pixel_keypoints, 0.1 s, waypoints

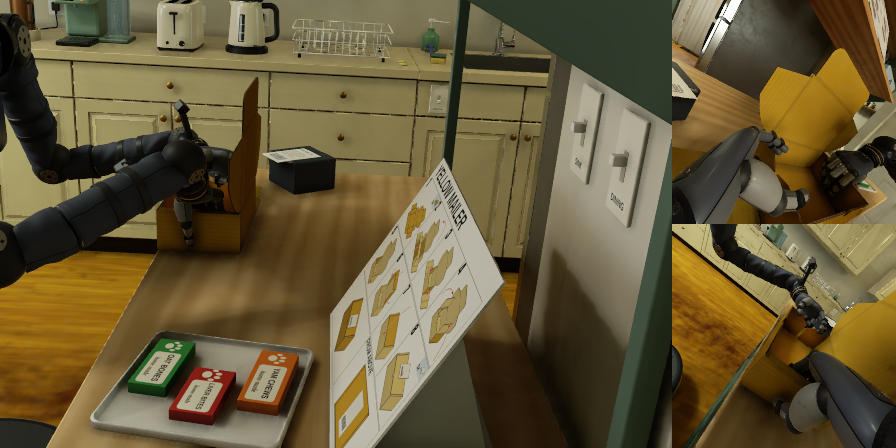R -260 24 1413, -5 88 47, 4 -47 88, 4, tips 16 36 121, 22 54 124, 4 56 123, -12 59 120, -28 58 109. L -250 -93 1596, -3 56 -83, -100 4 7, 61, tips 25 -12 125, 24 -86 126, 10 -89 125, -10 -41 64, -21 -39 59. Base. Camera 1425, 5 -93 -35

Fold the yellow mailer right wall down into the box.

R355431497356522503359514500t503528487i497483493m500490497r500499500l500496500 L387396502357439502398438502t490504500i500500500m496503500l500500500 B500500500
